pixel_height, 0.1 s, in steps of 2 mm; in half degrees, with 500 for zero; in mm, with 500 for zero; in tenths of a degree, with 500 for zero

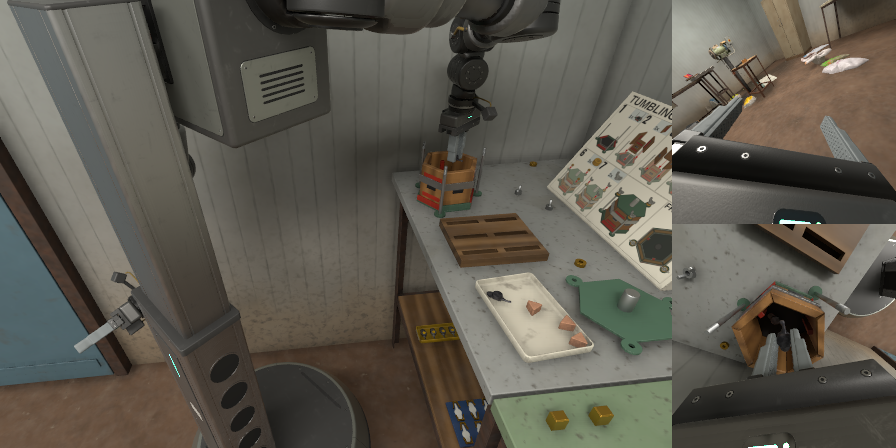R 290 432 915, 0 100 0, -74 0 -67, 19. L -589 675 542, -68 14 -72, -49 63 60, 110. Base. Camera 1422, -3 57 82, 100 5 0

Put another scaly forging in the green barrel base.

R454155494500500500481 L085343373 B500500500
